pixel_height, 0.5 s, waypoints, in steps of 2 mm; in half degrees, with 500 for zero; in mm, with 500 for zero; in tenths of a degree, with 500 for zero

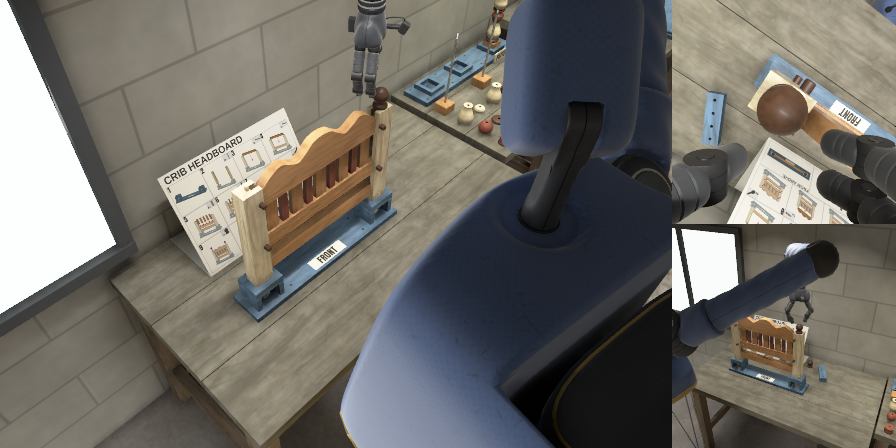R 83 728 1128, 2 100 -1, -24 -1 -97, 48, tips 0 -36 176, 15 34 178, -15 34 178. Base. Camera 1889, 1 74 68, 100 -1 0

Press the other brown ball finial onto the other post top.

R334102536499477501501t500499501i500500500m500500500 B500500500
